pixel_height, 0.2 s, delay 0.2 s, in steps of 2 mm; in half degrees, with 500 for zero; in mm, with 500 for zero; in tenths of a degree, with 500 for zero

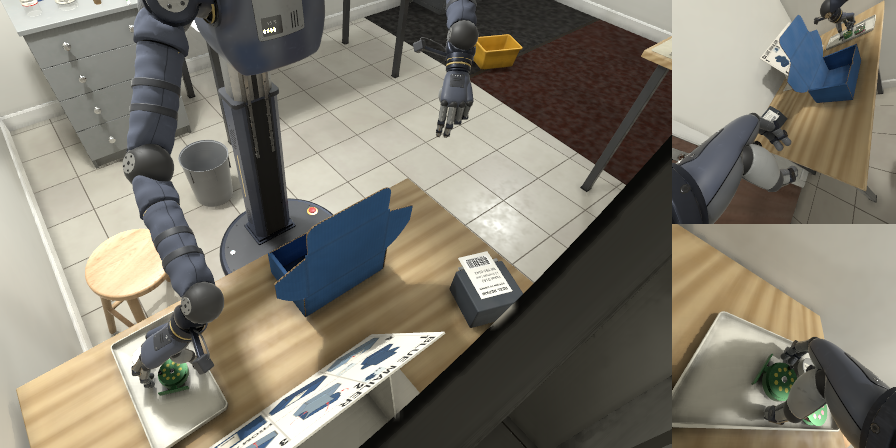R -319 864 335, 0 100 0, -94 0 -33, 76, tips 15 1 124, 24 92 126, 6 92 125, -10 40 66, -21 39 59. L 282 671 896, -3 98 -17, 15 18 97, 32, tips 15 -24 124, 24 -70 125, 6 -70 125, -10 -40 66, -21 -39 59. Base. Camera 1665, 1 76 65, 100 -1 0

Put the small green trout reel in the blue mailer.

R173372398t500500500i500500500m500500500r500500500l501500499 L441127497500500500501t500500501i500500500m500500500r500500500l500500501 B500500500
